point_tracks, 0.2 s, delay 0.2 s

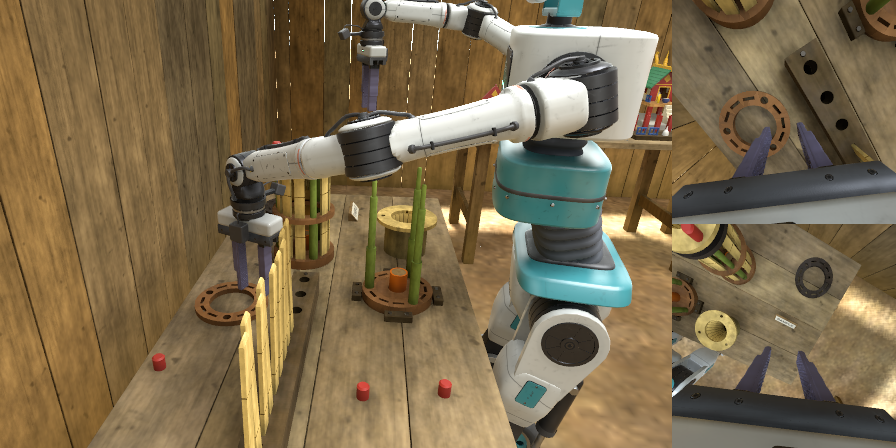R 96 -349 1410, -1 91 41, -24 -40 88, 48. L -173 131 1014, -1 91 41, 88 21 -43, 48. Base. Camera 608, 2 -91 -41
0: (369.6, 61.1, 1.360)
1: (371.4, 106.3, 1.380)
2: (364.4, 102.0, 1.440)
10: (249.7, 233.8, 0.965)
11: (266.3, 289.4, 1.000)
12: (240.4, 281.0, 1.029)
base: (0.000, 0.000, 0.000)

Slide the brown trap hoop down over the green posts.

0: (369.7, 61.1, 1.360)
1: (371.4, 106.2, 1.380)
2: (364.5, 102.0, 1.439)
10: (250.0, 236.1, 0.968)
11: (266.2, 291.4, 1.003)
12: (240.3, 282.9, 1.032)
